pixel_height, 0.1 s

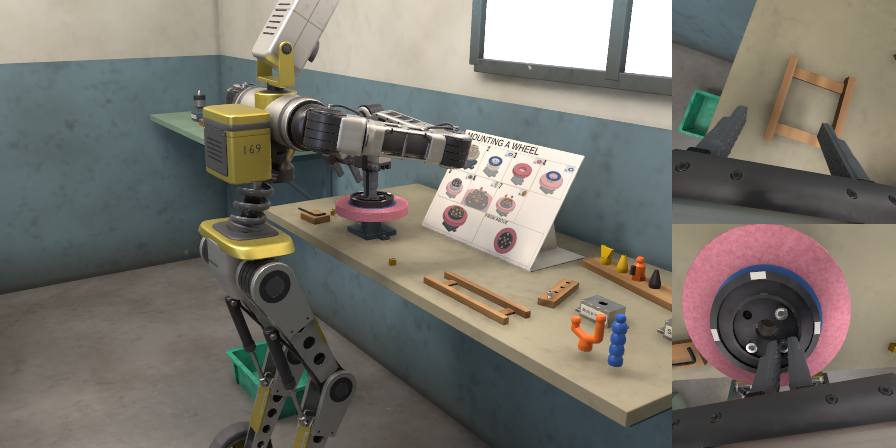R 91 498 1845, 1 100 0, 64 -1 -77, 10. L 40 524 2157, 40 87 30, 60 0 -80, 82. Base. Camera 619, 0 30 95, 100 0 0

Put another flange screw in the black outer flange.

R369192120501559500490 L348174095
